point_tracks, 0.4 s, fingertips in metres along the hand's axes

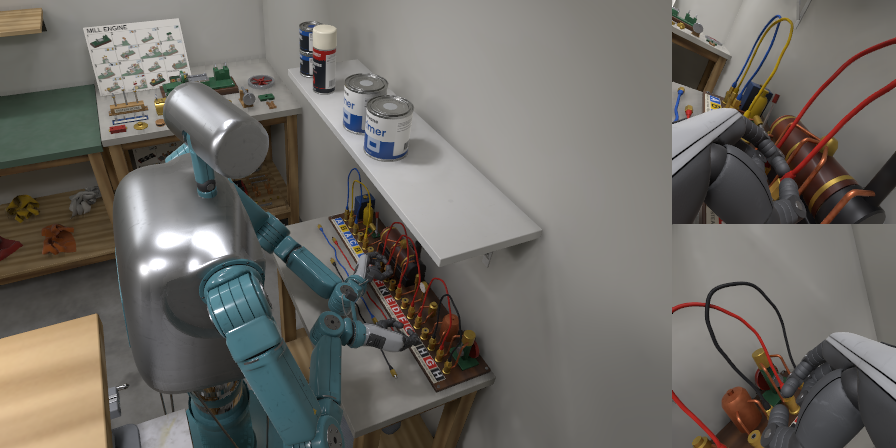R 178 262 1266, 60 -9 79, 73 45 -51, 4, tips 18 33 106, 18 61 108, 6 43 74. L 159 122 1496, 88 1 47, 35 66 -67, 0, tips 18 -36 106, 19 -56 108, 7 -45 63. Base. Camera 1131, 3 -76 -65
0: (380.6, 340.7, 1.171)
1: (402.2, 324.7, 1.272)
2: (409.8, 330.0, 1.260)
3 thumb: (0.018, 0.033, 0.106)
4 index: (0.018, 0.061, 0.108)
5 middle: (0.006, 0.043, 0.074)
10: (353.7, 265.4, 1.440)
11: (390.2, 266.6, 1.489)
12: (387.4, 261.8, 1.503)
13 thumb: (0.018, -0.036, 0.106)
14 index: (0.019, -0.056, 0.108)
15 middle: (0.007, -0.045, 0.063)
base: (0.000, 0.000, 0.000)

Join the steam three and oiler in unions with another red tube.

0: (380.6, 340.7, 1.171)
1: (402.2, 324.8, 1.272)
2: (409.8, 330.0, 1.260)
5 middle: (0.006, 0.043, 0.073)
10: (352.3, 268.4, 1.450)
11: (390.1, 266.7, 1.491)
12: (387.3, 262.2, 1.505)
13 thumb: (0.019, -0.040, 0.105)
14 index: (0.020, -0.051, 0.106)
15 middle: (0.007, -0.044, 0.064)
